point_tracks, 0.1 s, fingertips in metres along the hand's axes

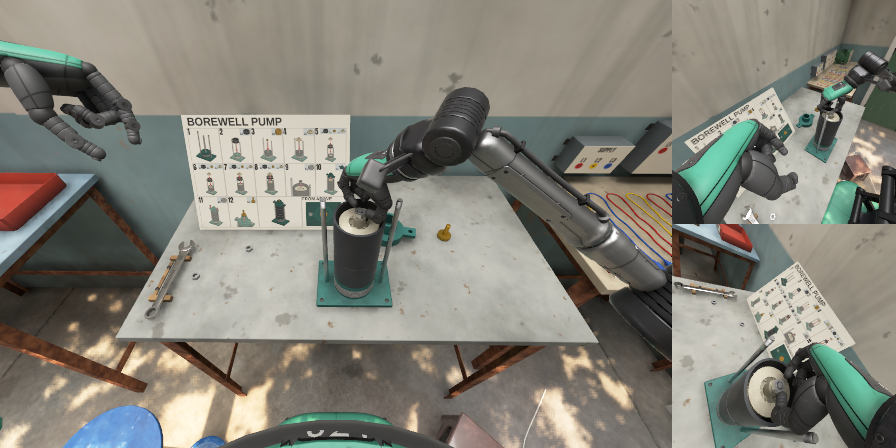R 45 -22 461, -1 68 74, -64 -57 52, 10, tips 17 28 107, 18 64 107, 7 43 74, -10 40 66, -22 40 59. L -286 -106 333, 45 80 40, -58 60 -55, 16, tips 15 -25 124, 15 -69 125, 6 -43 74, -10 -40 66, -22 -39 60. Base. Head 0 45. Camera 555, 0 -68 -74
0: (366.9, 151.5, 0.373)
1: (366.3, 215.5, 0.453)
2: (354.6, 206.3, 0.469)
3 thumb: (0.017, 0.028, 0.107)
4 index: (0.018, 0.064, 0.107)
5 middle: (0.007, 0.043, 0.074)
6 ring: (-0.010, 0.040, 0.066)
7 little: (-0.022, 0.040, 0.059)
10: (26.0, 39.4, 0.285)
11: (96.9, 146.9, 0.323)
12: (126.8, 134.8, 0.343)
13 thumb: (0.015, -0.025, 0.124)
14 index: (0.015, -0.069, 0.125)
15 middle: (0.006, -0.043, 0.074)
16 ring: (-0.010, -0.040, 0.066)
17 little: (-0.022, -0.039, 0.060)
base: (0.000, 0.000, 0.000)
head: (0.002, 0.786)

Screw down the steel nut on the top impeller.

0: (356.1, 157.6, 0.363)
1: (357.2, 221.5, 0.444)
2: (346.0, 212.2, 0.459)
3 thumb: (0.018, 0.029, 0.107)
4 index: (0.018, 0.064, 0.108)
6 ring: (-0.010, 0.040, 0.065)
7 little: (-0.021, 0.040, 0.059)
10: (24.7, 39.6, 0.285)
11: (95.8, 147.2, 0.323)
12: (126.0, 135.0, 0.343)
13 thumb: (0.015, -0.024, 0.124)
17 little: (-0.021, -0.039, 0.060)
base: (0.000, 0.000, -0.001)
head: (0.001, 0.784)
